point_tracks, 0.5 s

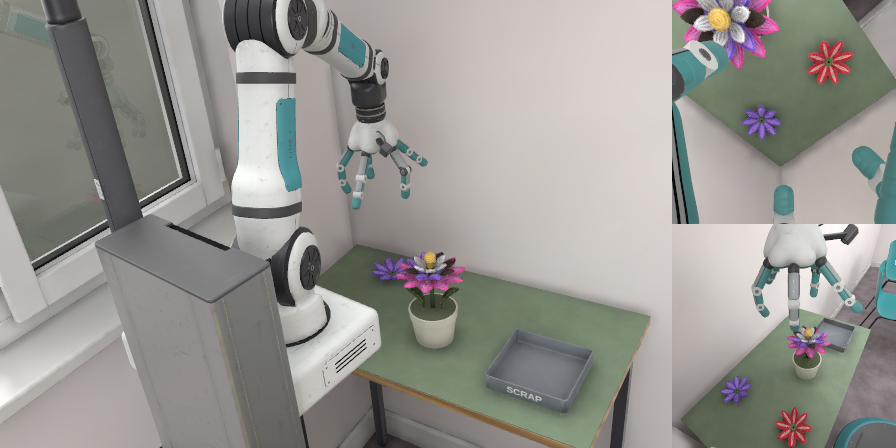R 89 -82 1461, 12 87 48, -74 -24 63, 116, tips 0 -70 147, 113 -36 129, 38 52 147, -38 52 147, -113 -36 129. Base. Camera 1017, -12 -87 -48
0: (371.7, 130.7, 1.404)
1: (403.0, 190.8, 1.418)
2: (352.6, 177.4, 1.504)
3: (0.000, -0.070, 0.147)
4: (0.113, -0.036, 0.129)
5: (0.038, 0.052, 0.147)
6: (-0.038, 0.052, 0.147)
7: (-0.113, -0.036, 0.129)
base: (0.000, 0.000, 0.000)

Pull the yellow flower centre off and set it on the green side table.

0: (391.3, 150.0, 1.408)
1: (415.6, 207.8, 1.433)
2: (377.3, 197.1, 1.497)
3: (0.000, -0.054, 0.147)
4: (0.112, -0.036, 0.130)
5: (0.027, 0.038, 0.147)
6: (-0.027, 0.038, 0.147)
7: (-0.112, -0.036, 0.130)
